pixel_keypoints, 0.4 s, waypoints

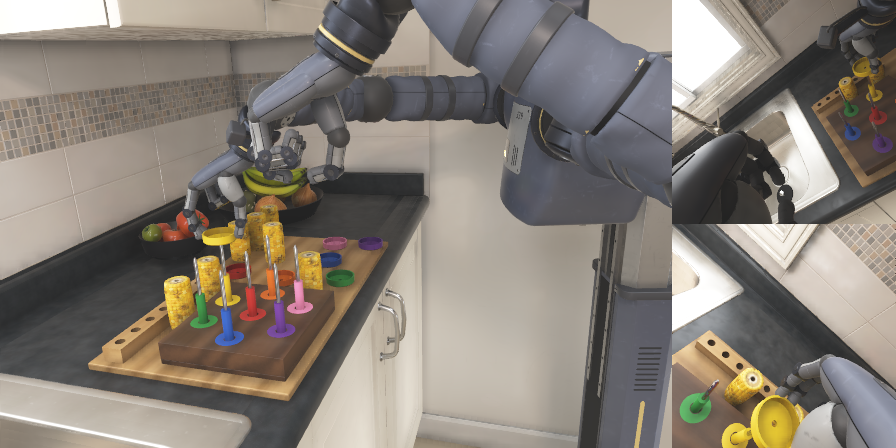R -190 10 868, 5 95 31, -97 -2 23, 50, tips 15 13 124, 24 78 125, 6 78 125, -10 43 56, -22 42 51. L -37 -38 551, 6 95 31, 97 2 -26, 6, tips 17 -32 106, 18 -63 108, 7 -43 74, -10 -40 66, -22 -39 60. Base. Camera 437, -6 -95 -31

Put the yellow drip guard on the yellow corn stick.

R377439516401545517370544513t501513498i500493500m500494499r500500500l500500500 L454264500474444501454444499t500500500i500500500m500500500r500500500l500500499 B500500500
